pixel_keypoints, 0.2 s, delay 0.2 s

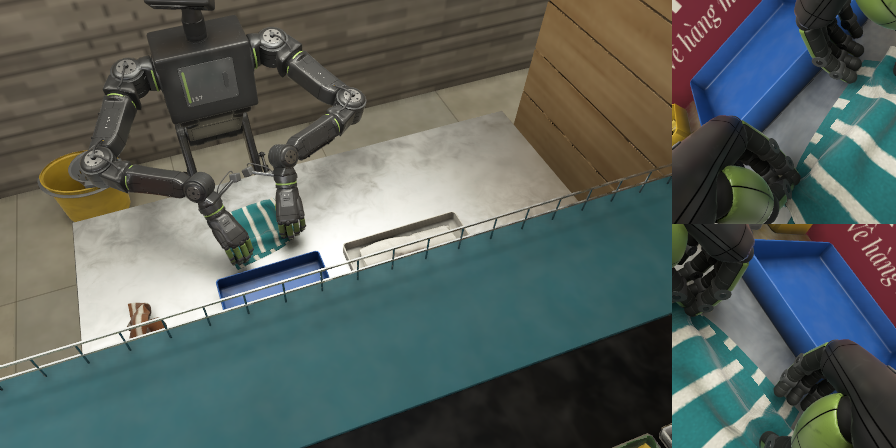R -268 74 1599, 0 62 78, 72 54 -43, 33, tips 15 23 124, 21 71 125, 4 71 125, -12 72 121, -27 73 110. L -142 22 1644, 3 64 77, -11 -76 64, 0, tips 16 -53 119, 23 -56 125, 3 -56 125, -13 -51 122, -28 -53 110. Base. Camera 2164, -2 -64 -77

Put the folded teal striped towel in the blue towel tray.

R399498498398529500412547498t500498500i500502500m500502500r500502500l500503500 L446468500t503485492i498516493m501508496r500499500l500500500 B500500500
